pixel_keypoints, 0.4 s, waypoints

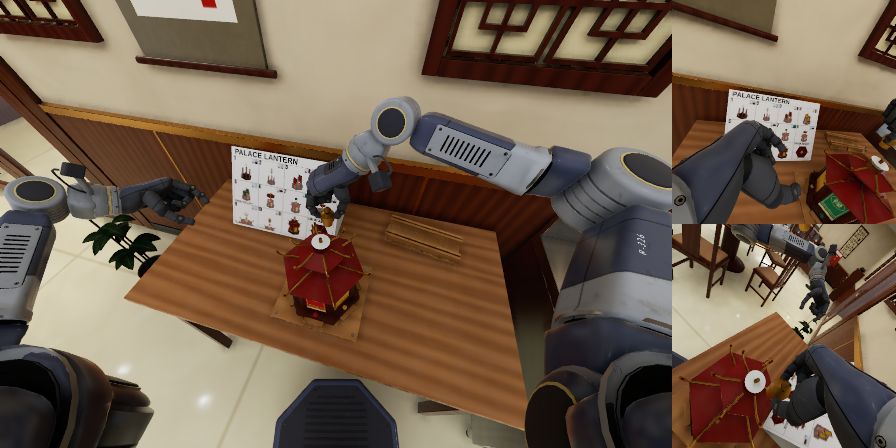R -18 -23 521, 1 63 78, -100 -3 3, 15, tips 15 26 124, 15 68 125, 6 45 63, -10 42 56, -22 42 51. L -330 -34 556, 78 48 40, -15 76 -63, 33, tips 15 -14 124, 15 -80 125, 6 -43 74, -10 -40 66, -21 -39 59. Base. Camera 739, 0 -64 -77

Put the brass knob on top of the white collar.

R479438489488501491478501490t501512497i502488497m500500500r500500500l501499501 L304435499354491495367463503t500500500i500501500m500500499l500500500 B500500500
